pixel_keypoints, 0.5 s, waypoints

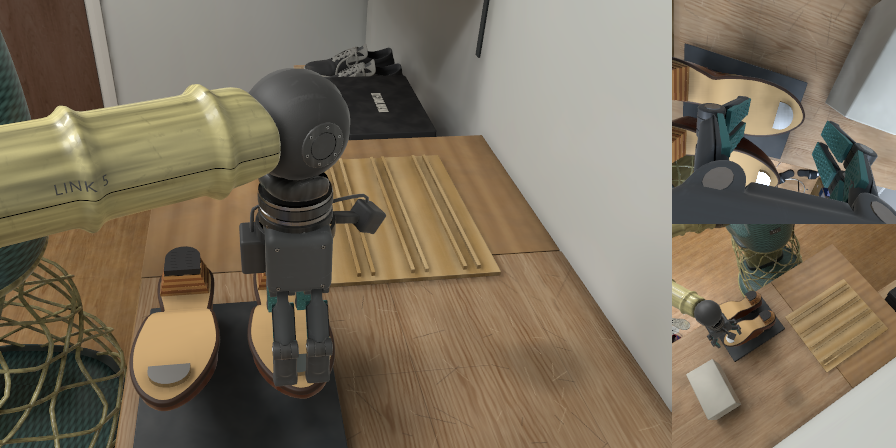R -39 110 655, -3 82 58, 14 58 -81, 89. Base. Camera 655, 3 -82 -58

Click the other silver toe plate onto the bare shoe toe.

R402395451407501472411631437 B500500500
